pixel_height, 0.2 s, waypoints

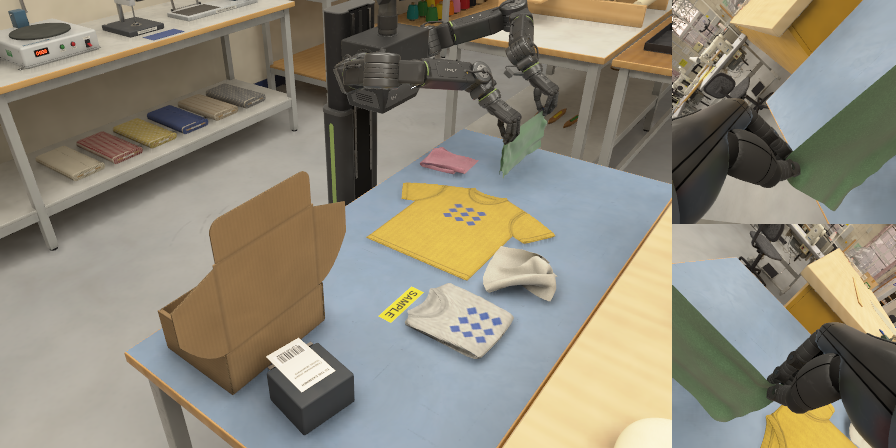R 465 733 1541, 8 99 -6, 81 -10 -58, 0, tips 13 30 105, 19 39 104, 4 39 104, -11 38 103, -23 40 92. L 617 732 1718, 7 100 -7, -70 10 71, 0, tips 12 -31 105, 15 -41 105, 4 -42 105, -11 -38 103, -24 -40 91. Base. Camera 882, -2 55 84, 100 4 0

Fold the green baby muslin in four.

R506137149t502519492i497493497m500497499r500501500l500500500 L541111150500500500500t503480492i502510496m500505497r500500500l500500500
